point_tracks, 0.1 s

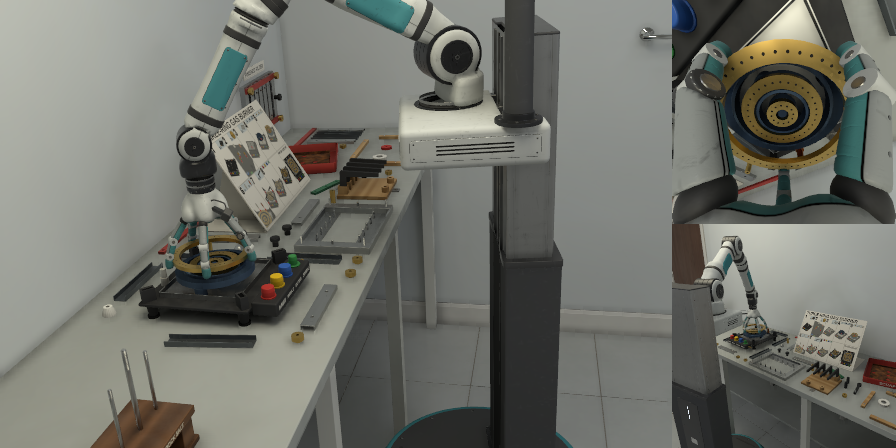R -267 65 1586, 8 92 38, -96 -3 29, 158, tips 0 -92 145, 87 -28 145, 54 74 145, -53 74 145, -87 -29 145. Base. Camera 735, -8 -92 -37
0: (202.8, 201.5, 1.541)
1: (249.2, 255.2, 1.561)
2: (174.4, 251.4, 1.612)
3: (0.000, -0.092, 0.145)
4: (0.087, -0.028, 0.145)
5: (0.054, 0.074, 0.145)
6: (-0.053, 0.074, 0.145)
7: (-0.087, -0.029, 0.145)
base: (0.000, 0.000, 0.000)

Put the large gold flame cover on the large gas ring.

0: (203.4, 205.4, 1.545)
1: (248.0, 259.1, 1.565)
2: (176.1, 255.2, 1.614)
3: (0.001, -0.078, 0.150)
4: (0.066, -0.023, 0.151)
5: (0.044, 0.057, 0.151)
6: (-0.044, 0.060, 0.150)
7: (-0.068, -0.025, 0.151)
